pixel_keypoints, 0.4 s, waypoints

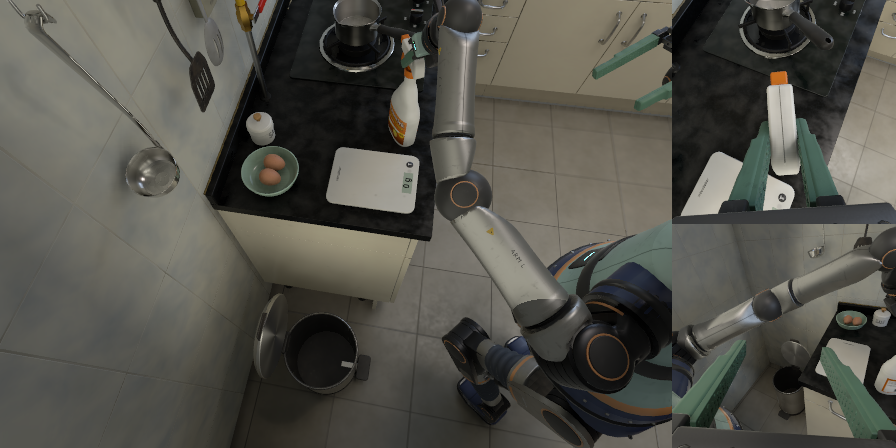R 442 -214 603, -86 48 17, -29 -74 61, 80. L 168 -358 853, -14 -12 98, 95 -29 10, 24. Camera 1680, -4 -44 -90

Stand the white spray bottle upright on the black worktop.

R858228499 L596228501589249503561262500
